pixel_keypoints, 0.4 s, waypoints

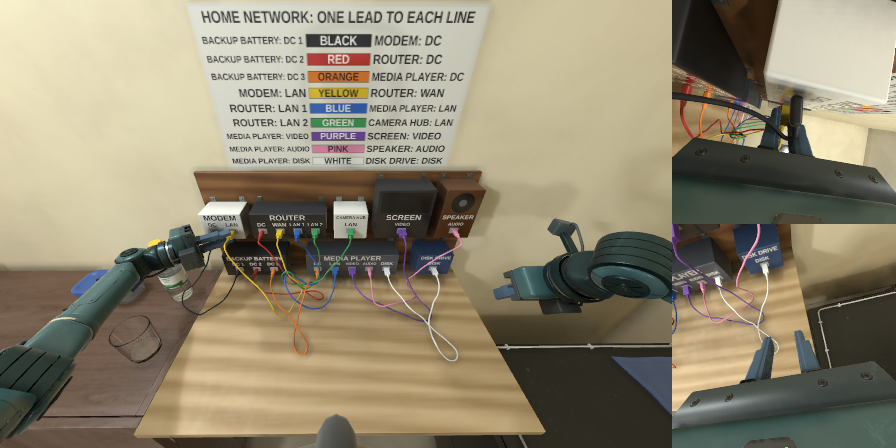R 343 137 461, 0 43 90, 100 0 0, 30. L -300 35 647, 87 -29 40, -2 -83 -56, 12. Base. Head 0 34. Camera 590, 0 -83 -56

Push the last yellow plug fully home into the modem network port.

R724582506658601504684601504 L345536510392510522395517511 B500500500
